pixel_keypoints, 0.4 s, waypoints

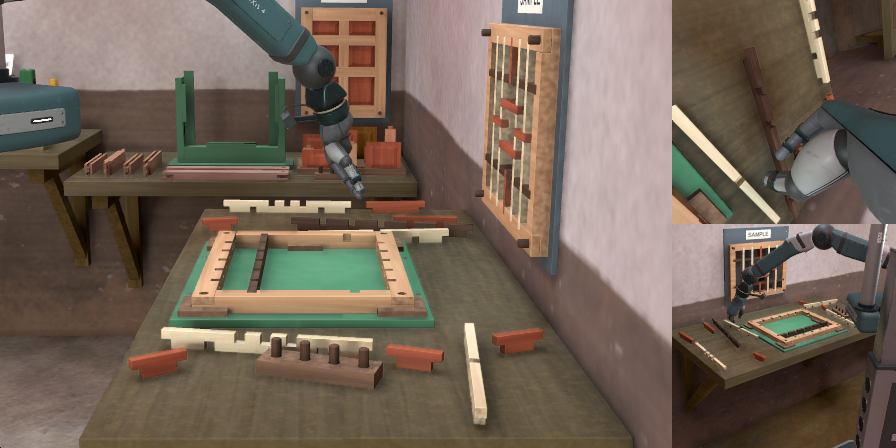R 40 -62 1713, 47 87 -18, -5 23 97, 8, tips 15 30 124, 15 63 125, 6 43 74. Base. Camera 413, 1 -97 -22

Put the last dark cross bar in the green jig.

R505383522535465526536467529t500499500i499502500m500500500 B500500500
